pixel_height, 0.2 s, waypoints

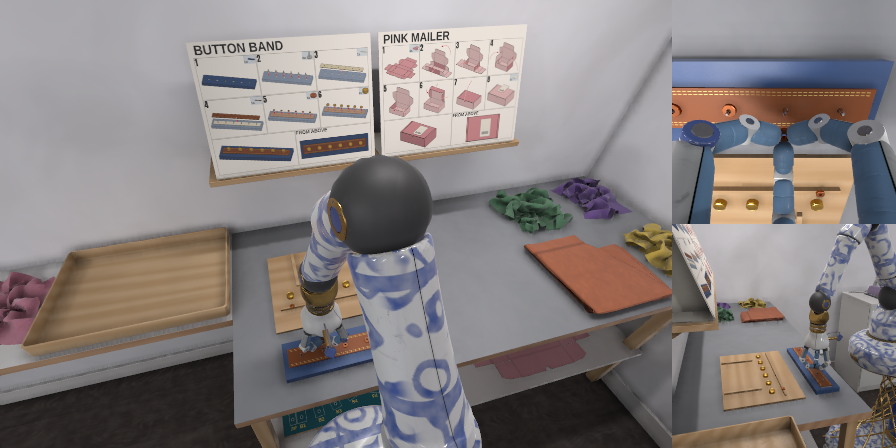R -32 716 390, 0 100 0, -96 0 27, 7, tips 0 -12 133, 11 6 133, -10 5 133. Base. Head -15 41. Camera 768, 0 66 75, 100 0 0

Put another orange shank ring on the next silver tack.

R323344052499500500493t500504497i495497496m505497497 B500500501
